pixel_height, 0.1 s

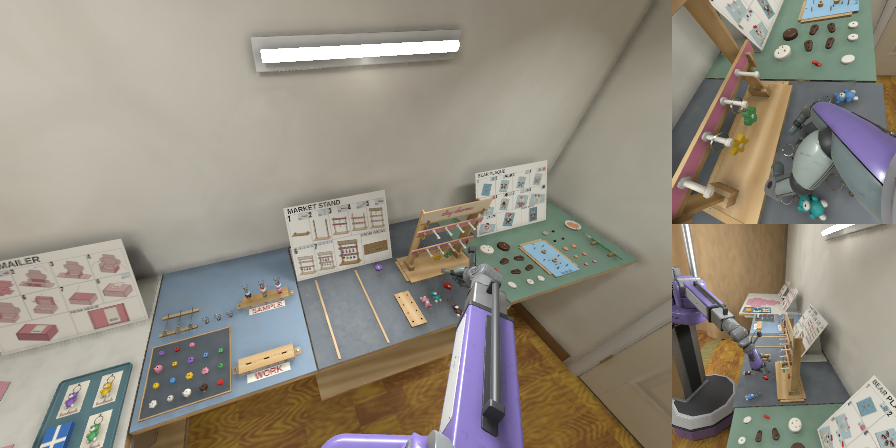R 432 803 633, -54 62 56, 84 47 29, 25, tips 16 18 106, 17 78 106, 7 36 86, -9 31 78, -18 32 70. Base. Camera 876, 0 66 75, 100 0 0

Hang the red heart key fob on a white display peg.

R449272071484479473499t500500500i500500500m500500500r500500500l500500501 B500500500
